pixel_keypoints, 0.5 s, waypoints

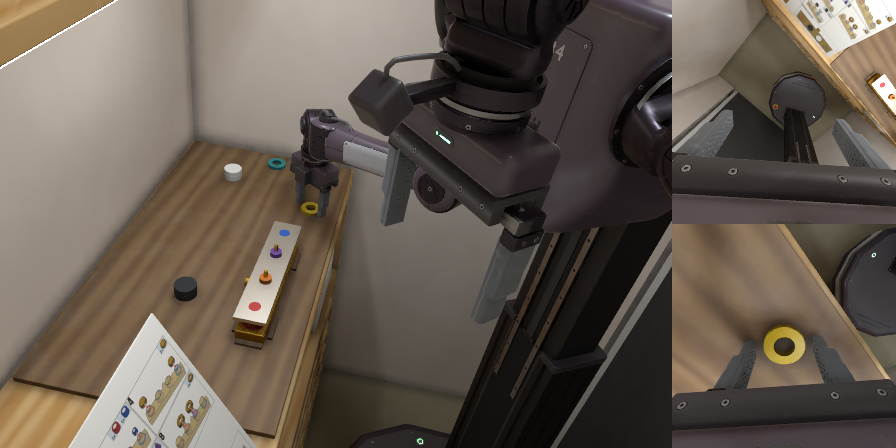R -59 -46 1329, -11 79 61, 71 49 -51, 62. L 78 23 441, -11 79 61, -49 -57 65, 110. Base. Camera 809, 11 -79 -61

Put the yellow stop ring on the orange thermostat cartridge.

R479406502465461498483481506 L640334500553472500655626501 B500500500
